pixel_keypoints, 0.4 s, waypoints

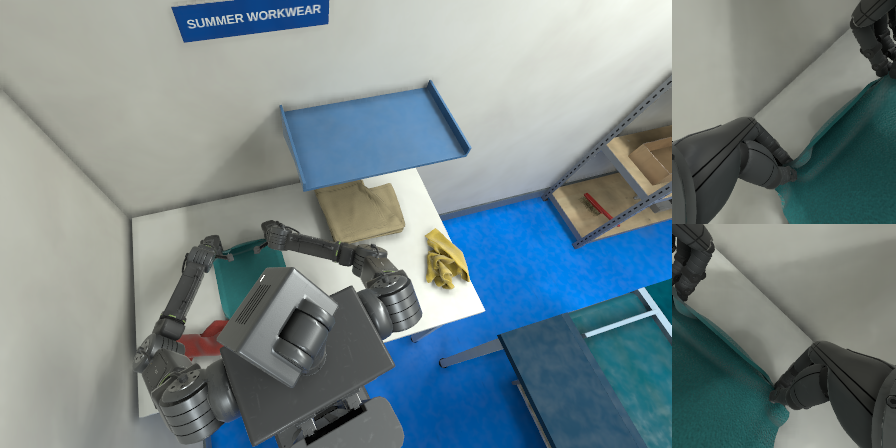R -250 51 1290, -13 47 88, -40 -83 38, 0, tips 14 30 106, 14 44 106, 3 43 106, -11 38 102, -24 40 92. L -416 96 1256, 1 43 90, 20 88 -42, 2, tips 11 -29 105, 14 -43 105, 3 -44 106, -10 -39 103, -23 -40 92. Base. Camera 1214, 6 -47 -88

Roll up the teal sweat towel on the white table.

R434506479433524487432521483t501524490i502486495m501494496r500500500l500500500 L374530477384544486383540482t505477491i502512496m501507496r500500500l501500500 B499500500
